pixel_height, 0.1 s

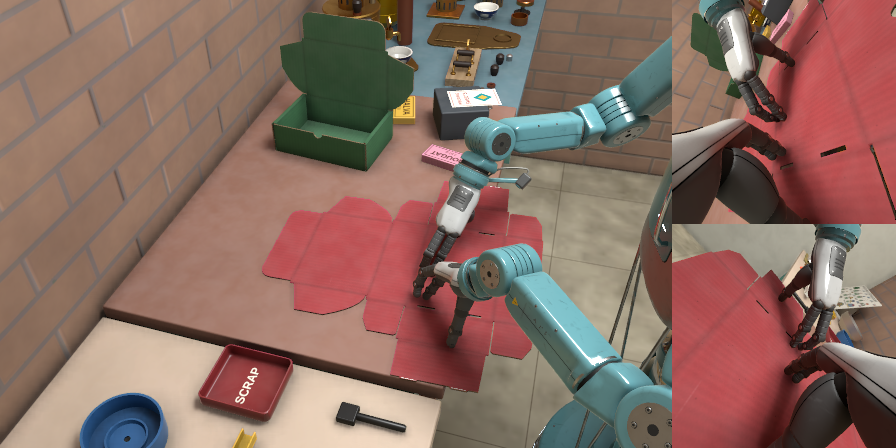R 161 835 920, -19 98 10, -53 -1 -85, 96, tips 16 -12 122, 22 107 124, 4 107 125. L 130 833 758, -31 95 -7, 30 3 -95, 96, tips 15 10 124, 20 -99 126, 4 -105 125. Base. Camera 849, -3 64 77, 100 5 0

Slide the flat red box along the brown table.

R443251007501501499493t501505502i500499500m500494502 L457308033506504513475t500484501i500510500m500512500 B500500500
